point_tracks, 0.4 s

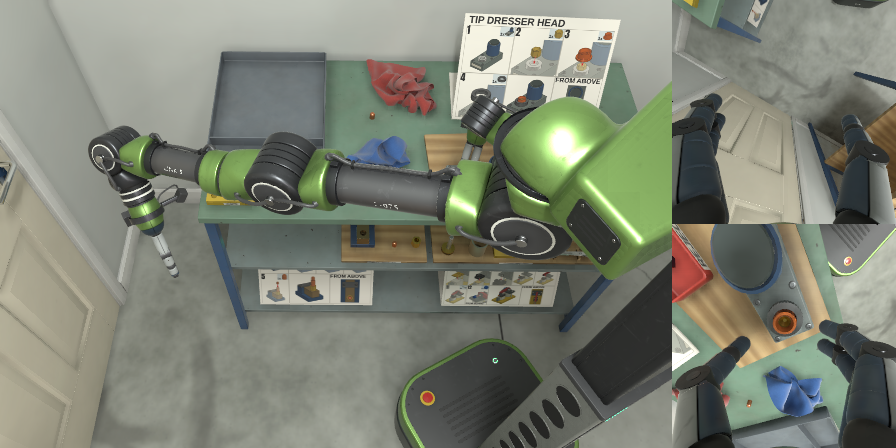R 348 -175 1551, -1 52 85, -36 80 -49, 75, tips 0 -47 146, 12 46 147, -12 45 147. L -361 37 1243, 0 52 85, 47 75 -46, 126, tips 0 75 145, 12 -74 147, -12 -74 147. Base. Camera 1369, 0 -52 -85
0: (479.9, 124.1, 1.449)
1: (474.6, 141.4, 1.574)
2: (465.4, 168.9, 1.528)
3: (0.000, -0.047, 0.146)
4: (0.012, 0.046, 0.147)
5: (-0.012, 0.045, 0.147)
10: (144.4, 209.6, 1.141)
11: (172.3, 269.0, 1.209)
12: (148.6, 214.7, 1.277)
13: (0.000, 0.075, 0.145)
14: (0.012, -0.074, 0.147)
15: (-0.012, -0.074, 0.147)
base: (0.000, 0.000, 0.000)

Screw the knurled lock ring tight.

0: (482.9, 113.9, 1.419)
1: (477.3, 132.6, 1.544)
2: (468.1, 160.2, 1.498)
5: (-0.012, 0.046, 0.147)
10: (144.4, 209.5, 1.141)
11: (172.3, 269.0, 1.209)
12: (148.6, 214.6, 1.277)
